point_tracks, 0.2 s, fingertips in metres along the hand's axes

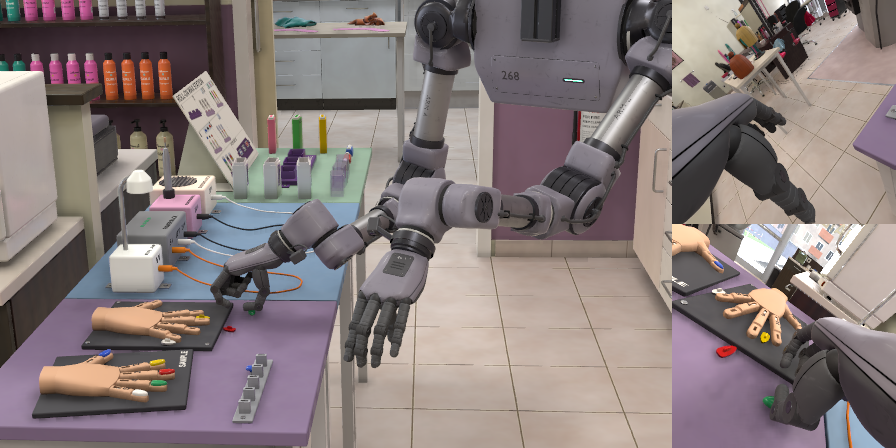R -189 162 1925, -22 94 24, -97 -23 -1, 10, tips 15 29 108, 22 65 110, 5 43 74, -11 40 66, -27 37 59. L 56 172 1449, -9 97 21, 48 -14 86, 96, tips 15 12 123, 26 -105 124, 5 -106 125, -16 -106 122, -40 -102 103. Base. Camera 739, -2 -95 -30
0: (247.9, 248.8, 1.896)
1: (243.0, 310.1, 1.925)
2: (227.3, 306.5, 1.925)
3 thumb: (0.015, 0.029, 0.108)
4 index: (0.022, 0.065, 0.110)
5 middle: (0.005, 0.043, 0.074)
6 ring: (-0.011, 0.040, 0.066)
7 little: (-0.027, 0.037, 0.059)
10: (382.2, 262.4, 1.424)
11: (391.8, 334.1, 1.499)
12: (355.1, 354.0, 1.399)
13 thumb: (0.015, 0.012, 0.123)
14 index: (0.026, -0.105, 0.124)
15 middle: (0.005, -0.106, 0.125)
16 ring: (-0.016, -0.106, 0.122)
17 little: (-0.040, -0.102, 0.103)
base: (0.000, 0.000, 0.000)

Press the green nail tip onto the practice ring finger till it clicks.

0: (248.1, 247.6, 1.897)
1: (243.5, 309.0, 1.926)
2: (227.0, 305.2, 1.925)
3 thumb: (0.015, 0.027, 0.109)
4 index: (0.022, 0.064, 0.110)
5 middle: (0.005, 0.043, 0.075)
7 little: (-0.027, 0.037, 0.060)
10: (382.4, 262.4, 1.424)
11: (392.0, 334.1, 1.499)
12: (355.4, 354.0, 1.399)
